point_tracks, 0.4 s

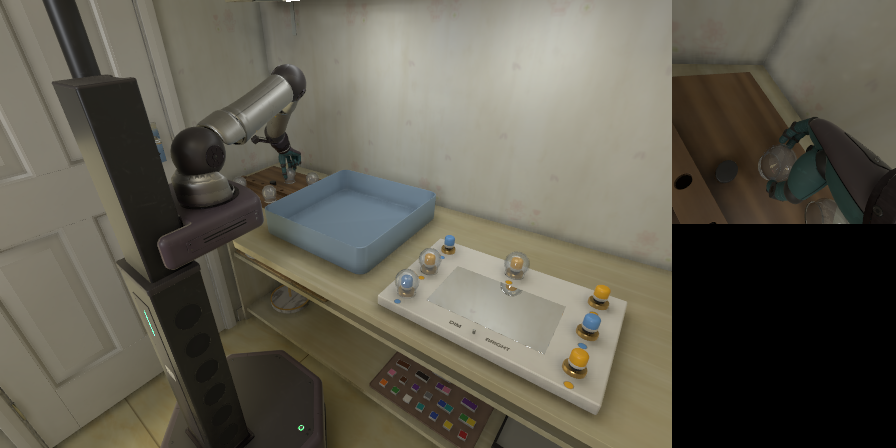R -200 -218 1531, 6 87 49, 25 -49 83, 58, tips 15 11 124, 24 84 126, 7 83 126, -10 40 66, -22 39 59. Base. Camera 606, -5 -87 -49
0: (284.4, 144.5, 1.472)
1: (284.6, 175.4, 1.499)
2: (291.2, 168.6, 1.564)
3: (0.015, 0.011, 0.124)
4: (0.024, 0.084, 0.126)
5: (0.007, 0.083, 0.126)
6: (-0.010, 0.040, 0.066)
7: (-0.022, 0.039, 0.059)
base: (0.000, 0.000, 0.000)

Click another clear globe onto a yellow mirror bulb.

0: (284.4, 144.4, 1.472)
1: (285.0, 175.0, 1.502)
2: (290.9, 168.9, 1.560)
3: (0.015, 0.012, 0.124)
4: (0.024, 0.076, 0.126)
5: (0.007, 0.080, 0.125)
7: (-0.022, 0.039, 0.060)
